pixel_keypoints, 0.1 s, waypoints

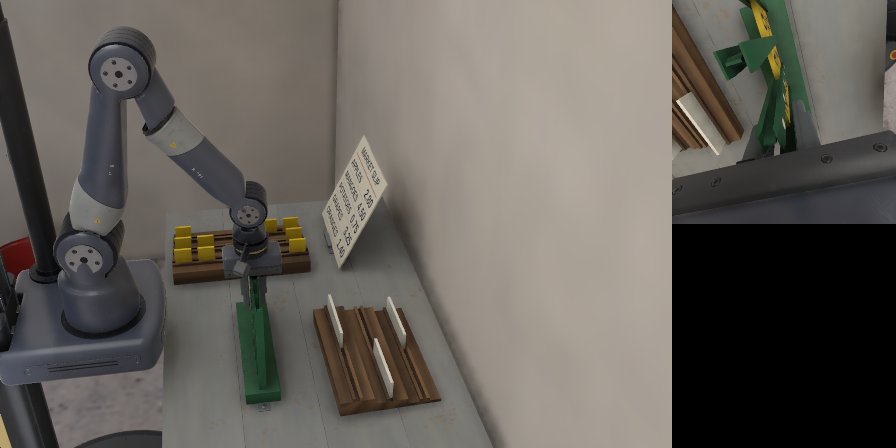R -165 149 1504, -2 83 56, -98 9 -16, 22. Base. Camera 1135, 2 -83 -55

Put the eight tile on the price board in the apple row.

R414518488427590489407593489 B500501500
